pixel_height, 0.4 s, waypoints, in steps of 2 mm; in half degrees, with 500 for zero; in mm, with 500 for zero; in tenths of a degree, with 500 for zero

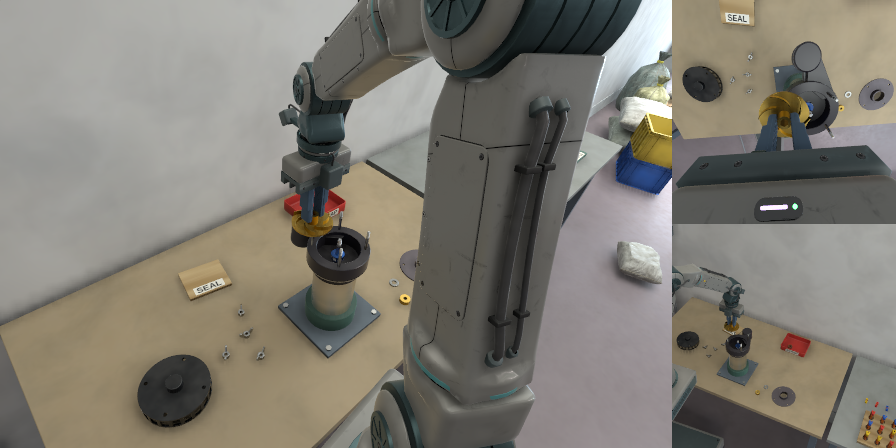R 3 442 543, -1 100 -1, 73 1 69, 18. Base. Camera 1529, 7 65 76, 100 -10 0

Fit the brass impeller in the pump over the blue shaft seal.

R342220529500500500482 B500500500
